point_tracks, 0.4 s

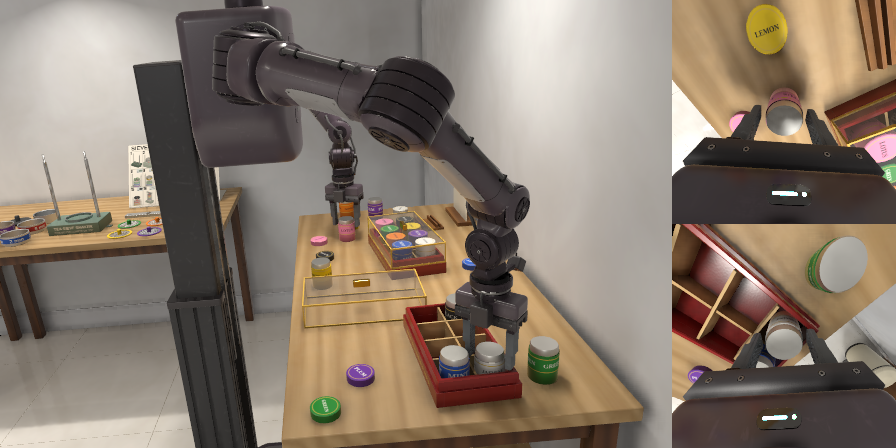R 270 229 937, 8 94 33, 76 16 -63, 64. L 32 -7 1682, 7 94 33, 90 8 -42, 64. Base. Camera 613, -7 -94 -33
0: (489.8, 292.1, 0.898)
1: (466.8, 346.3, 0.964)
2: (511.7, 361.1, 0.911)
10: (342.5, 184.0, 1.642)
11: (357.5, 221.8, 1.664)
12: (333.1, 219.8, 1.699)
base: (0.000, 0.000, 0.000)

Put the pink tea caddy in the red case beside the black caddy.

0: (489.7, 291.3, 0.897)
1: (466.5, 345.5, 0.963)
2: (511.8, 360.5, 0.910)
10: (342.5, 183.5, 1.640)
11: (353.9, 221.0, 1.667)
12: (336.2, 219.5, 1.693)
